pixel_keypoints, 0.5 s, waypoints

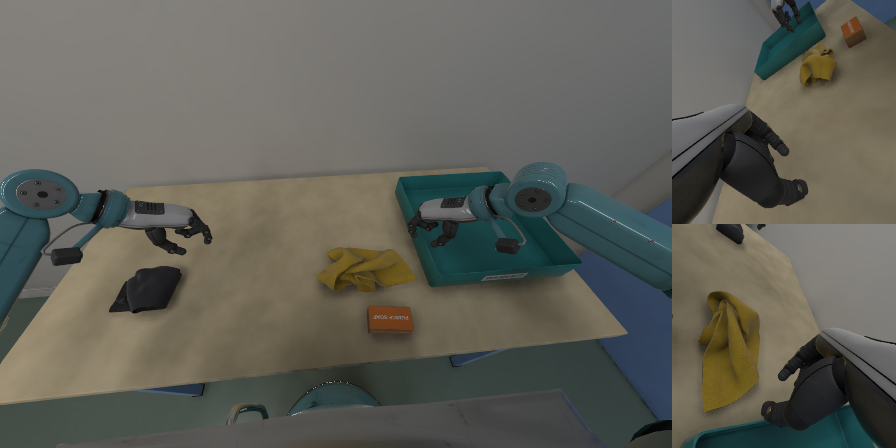R 206 33 521, -2 62 78, -84 -44 33, 19, tips 15 24 124, 15 71 125, 6 43 74. L -311 46 490, 3 62 78, -87 41 -29, 22, tips 15 -21 124, 15 -73 125, 6 -43 74. Base. Head -5 51. Camera 1345, 0 -64 -77

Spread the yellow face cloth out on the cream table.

R592489506583548496568528514t500498500i500502500m500500501 L323474500346537498370522502t500500500i500500500m500500500 B500500500
